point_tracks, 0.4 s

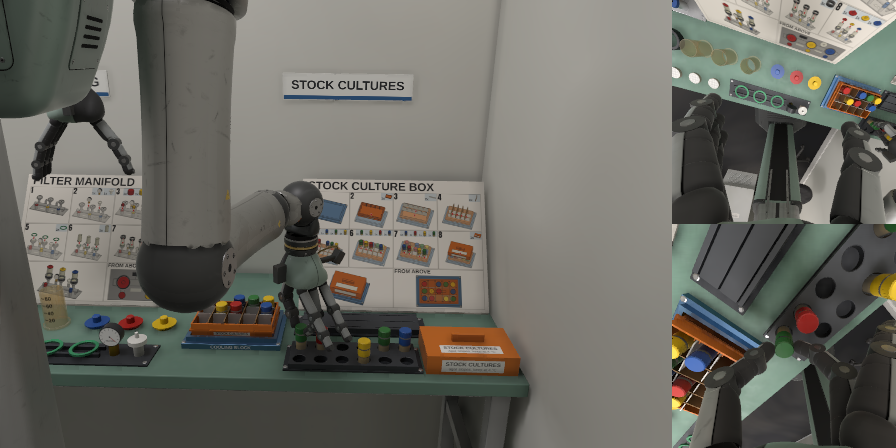R -64 185 918, -2 95 32, 68 25 -69, 19, tips 0 -19 145, 23 99 132, 0 18 147, -23 102 129. L -466 -105 915, -1 95 31, 98 -5 19, 126, tips 0 76 145, 23 -74 147, 0 -74 147, -23 -74 147. Base. Camera 529, 1 -95 -32
0: (300.2, 263.2, 0.880)
1: (293.9, 318.5, 0.932)
2: (307.2, 326.7, 0.905)
3: (0.000, -0.019, 0.145)
4: (0.023, 0.099, 0.132)
5: (0.000, 0.018, 0.147)
6: (-0.023, 0.102, 0.129)
10: (74.2, 100.2, 0.877)
11: (125.8, 165.6, 0.928)
12: (41.1, 167.7, 0.901)
13: (0.000, 0.076, 0.145)
14: (0.023, -0.074, 0.147)
15: (0.000, -0.074, 0.147)
16: (-0.023, -0.074, 0.147)
base: (0.000, 0.000, 0.000)

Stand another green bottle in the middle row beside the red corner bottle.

0: (297.3, 233.1, 0.864)
1: (293.8, 292.5, 0.911)
2: (301.5, 296.8, 0.895)
3: (0.000, -0.011, 0.142)
4: (0.023, 0.093, 0.137)
5: (0.000, 0.004, 0.142)
6: (-0.023, 0.094, 0.136)
10: (74.3, 100.2, 0.877)
11: (125.9, 165.6, 0.928)
12: (41.2, 167.7, 0.901)
